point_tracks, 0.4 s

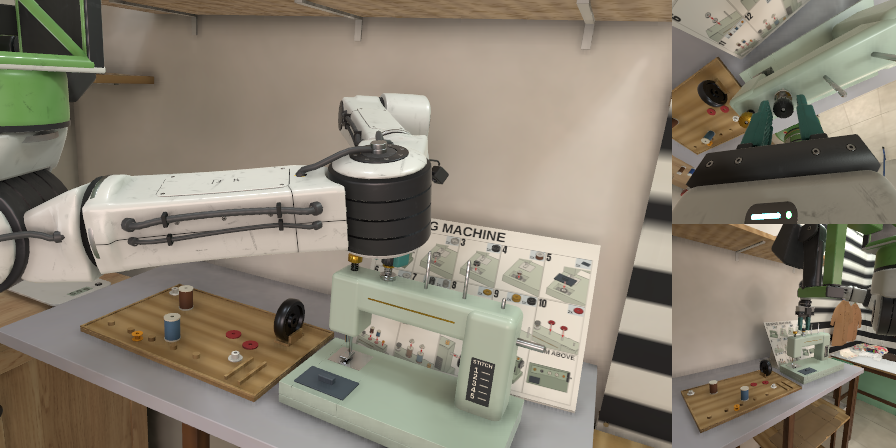R 91 51 888, -6 96 27, 68 24 -69, 36. Base. Camera 540, 6 -96 -27
0: (396.5, 183.3, 0.856)
1: (377.3, 249.3, 0.908)
2: (402.5, 258.7, 0.869)
base: (0.000, 0.000, 0.000)

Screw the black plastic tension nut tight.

0: (396.3, 183.3, 0.857)
1: (373.0, 251.6, 0.895)
2: (406.2, 256.1, 0.883)
